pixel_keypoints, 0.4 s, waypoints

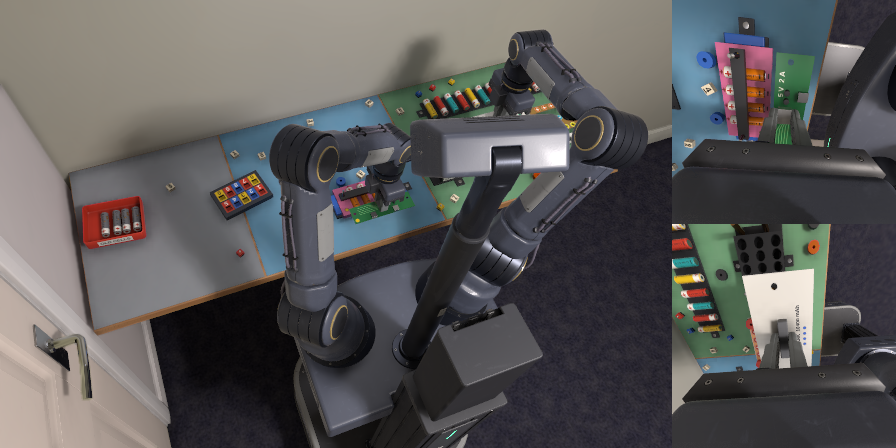R 393 -250 1339, -4 51 86, 35 81 -47, 13. L 110 -53 1348, -3 51 86, 36 81 -47, 18. Base. Camera 1202, 4 -51 -86

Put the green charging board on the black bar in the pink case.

R676291500659340498663349502 L540388519537441519532426516 B499500500
